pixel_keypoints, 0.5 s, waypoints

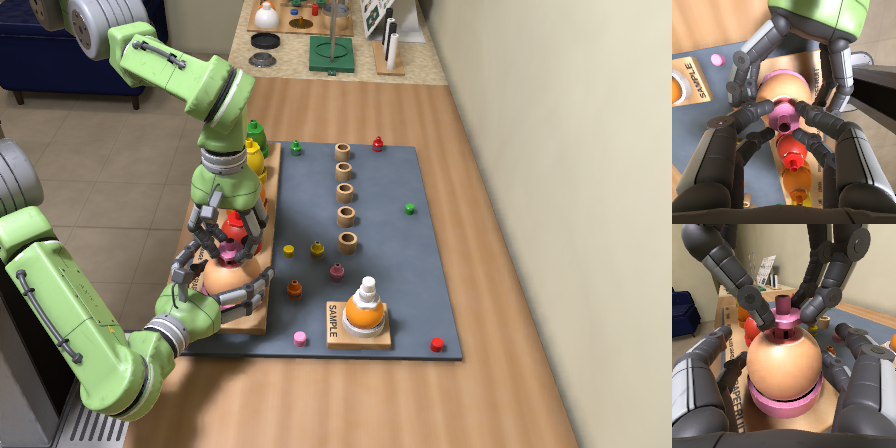R -166 70 901, 39 -50 77, 92 30 -27, 116, tips 18 -66 147, 18 66 147, -18 51 149, -18 -50 149. L -160 31 873, -7 76 65, -99 -15 8, 22, tips 18 19 148, 18 -19 148, -18 -18 147, -18 19 147. Base. Camera 1604, 6 -76 -65

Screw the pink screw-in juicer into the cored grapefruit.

R350636500359546499431584502t500501500i500500500m500489500r500509500 L390436502389526505401535499t500495497i500506496m500506497r500493497 B501500500
